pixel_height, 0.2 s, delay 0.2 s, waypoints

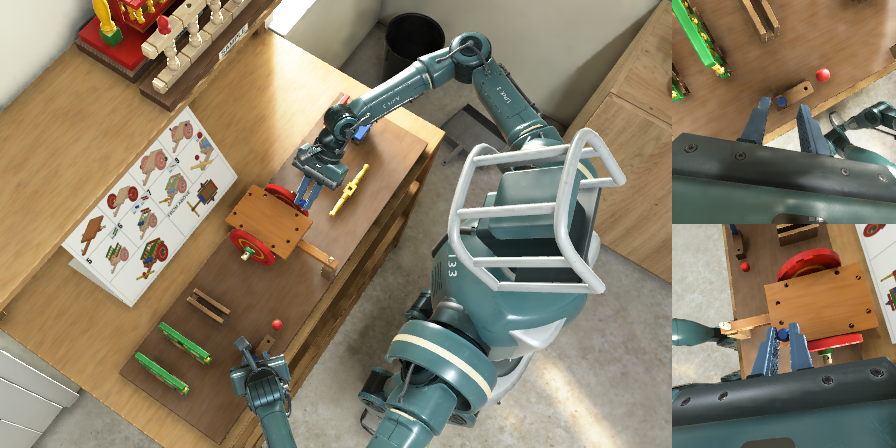R 22 1354 642, -35 78 -52, -84 -1 55, 14. L -72 1426 299, -15 86 49, 96 0 29, 34. Base. Camera 1547, 6 92 40, 100 -7 0

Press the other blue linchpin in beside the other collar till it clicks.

R299179163500499500487 L255359121 B500500500
